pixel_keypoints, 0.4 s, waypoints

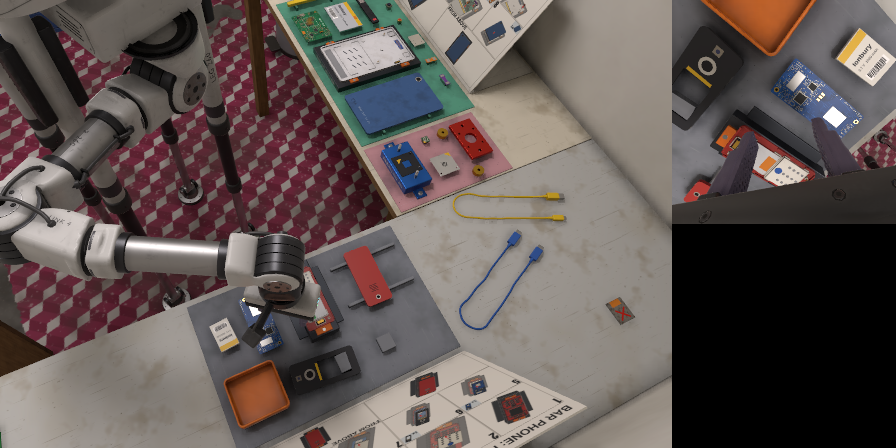R -89 157 879, -6 47 88, -97 -22 5, 57. Camera 910, 6 -47 -88

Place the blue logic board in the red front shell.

R419598507445623518403645495
